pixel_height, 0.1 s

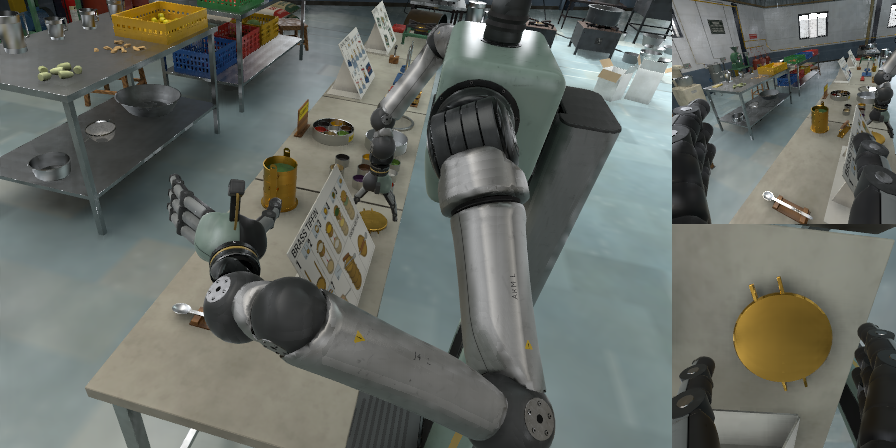R 198 838 1234, 1 100 0, 100 -1 -8, 126, tips 0 -76 145, 23 74 147, 0 74 147, -23 74 147. L -130 389 569, -25 7 96, 95 19 24, 126, tips 0 76 145, 23 -74 147, 0 -74 147, -23 -74 147. Base. Camera 888, 5 59 81, 100 -9 0

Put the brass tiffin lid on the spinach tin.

R372210050499499500500t500500500i500500500m500499500r500500500 L225201499 B500500500
